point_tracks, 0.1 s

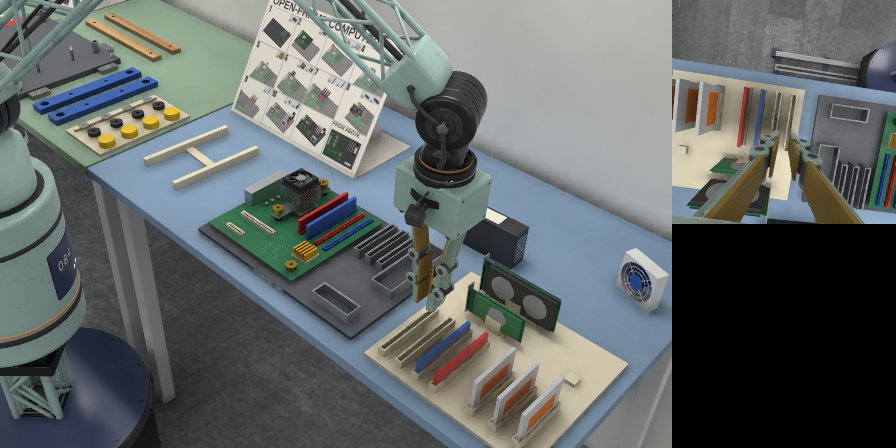R 151 111 1279, -2 78 62, -71 -45 54, 18. Base. Camera 1744, 1 -79 -61
0: (435.0, 233.8, 1.205)
1: (436.9, 296.5, 1.269)
2: (418.8, 285.1, 1.289)
base: (0.000, 0.000, 0.000)

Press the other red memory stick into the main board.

0: (455.1, 255.6, 1.171)
1: (457.4, 319.7, 1.233)
2: (438.5, 307.9, 1.254)
